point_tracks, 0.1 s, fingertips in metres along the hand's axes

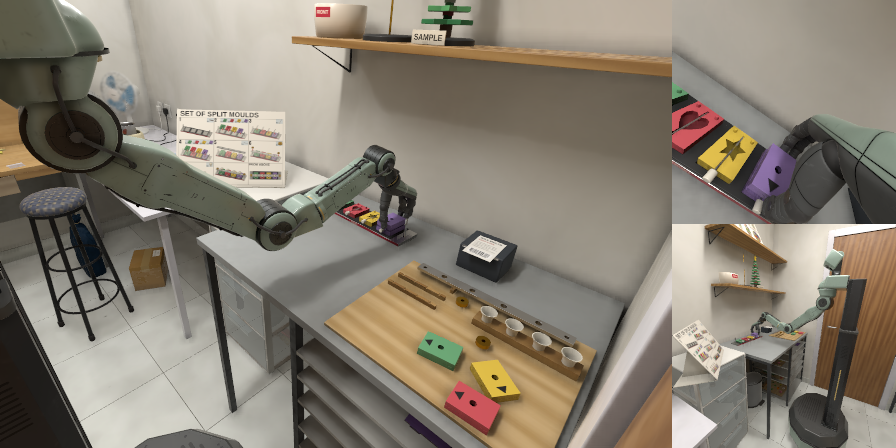R 186 -16 1168, -2 87 49, 74 -32 60, 70, tips 20 12 149, 30 101 150, 8 101 150, -13 52 67. Base. Camera 594, 3 -88 -48
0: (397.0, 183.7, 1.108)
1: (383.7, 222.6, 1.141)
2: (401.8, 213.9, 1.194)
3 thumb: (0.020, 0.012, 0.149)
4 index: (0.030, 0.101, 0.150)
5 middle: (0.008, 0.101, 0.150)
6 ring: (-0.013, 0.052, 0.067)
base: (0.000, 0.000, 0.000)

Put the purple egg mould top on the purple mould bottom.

0: (396.9, 185.0, 1.110)
1: (385.1, 223.1, 1.147)
2: (400.3, 215.8, 1.192)
3 thumb: (0.022, 0.033, 0.147)
4 index: (0.029, 0.090, 0.149)
5 middle: (0.008, 0.091, 0.148)
